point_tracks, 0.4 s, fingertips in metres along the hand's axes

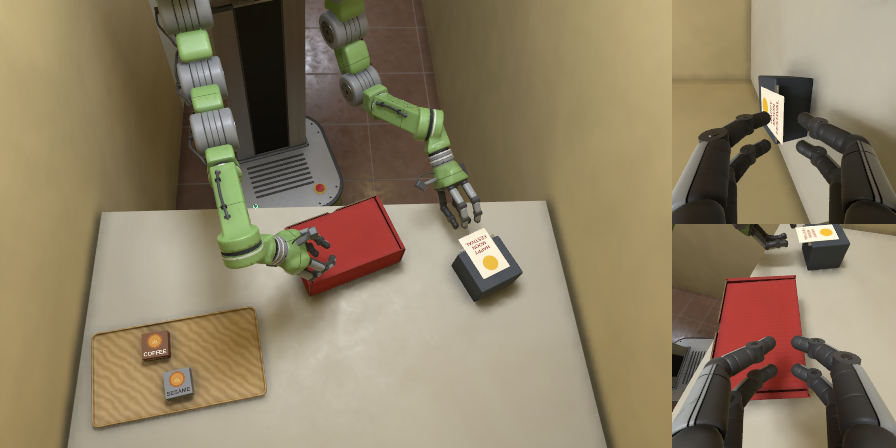R -31 71 1236, 59 12 80, 36 85 -39, 16, tips 19 -16 146, 18 16 147, -18 16 146, -18 -16 147. L 319 -9 1353, 38 93 5, -24 4 97, 30, tips 18 23 147, 18 -23 147, -18 -23 147, -18 23 146. Base. Camera 1288, 5 -43 -90
0: (286.1, 250.6, 1.139)
1: (318.4, 247.8, 1.243)
2: (324.1, 261.8, 1.228)
3 thumb: (0.019, -0.016, 0.146)
4 index: (0.018, 0.016, 0.147)
5 middle: (-0.018, 0.016, 0.146)
6 ring: (-0.018, -0.016, 0.147)
10: (446.7, 174.2, 1.347)
11: (459.8, 219.9, 1.378)
12: (469.3, 219.0, 1.329)
13 thumb: (0.018, 0.023, 0.147)
14 index: (0.018, -0.023, 0.147)
15 middle: (-0.018, -0.023, 0.147)
16 ring: (-0.018, 0.023, 0.146)
base: (0.000, 0.000, 0.000)

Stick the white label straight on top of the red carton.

3 thumb: (0.019, -0.017, 0.146)
4 index: (0.018, 0.016, 0.146)
5 middle: (-0.018, 0.016, 0.147)
6 ring: (-0.018, -0.017, 0.147)
10: (446.5, 174.8, 1.352)
11: (460.0, 220.2, 1.382)
12: (469.4, 219.2, 1.334)
13 thumb: (0.018, 0.023, 0.146)
14 index: (0.018, -0.023, 0.146)
16 ring: (-0.018, 0.023, 0.147)
